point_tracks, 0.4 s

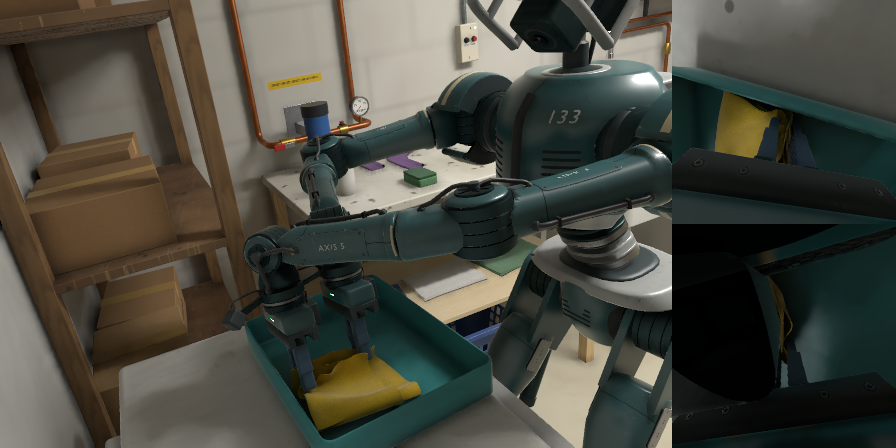R 42 205 836, 25 96 16, -39 -5 92, 10. L -47 237 796, 24 96 16, -40 -5 92, 15. Base. Camera 1390, -14 -92 -38
0: (342.9, 280.3, 0.817)
1: (365.2, 353.0, 0.822)
2: (357.2, 347.9, 0.850)
10: (284.3, 304.7, 0.777)
11: (300.3, 374.3, 0.812)
12: (308.2, 381.7, 0.780)
base: (0.000, 0.000, 0.000)

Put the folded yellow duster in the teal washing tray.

0: (338.6, 276.4, 0.829)
1: (363.2, 349.8, 0.826)
2: (350.0, 341.4, 0.872)
10: (281.2, 301.1, 0.787)
11: (295.3, 367.9, 0.831)
12: (306.1, 378.5, 0.785)
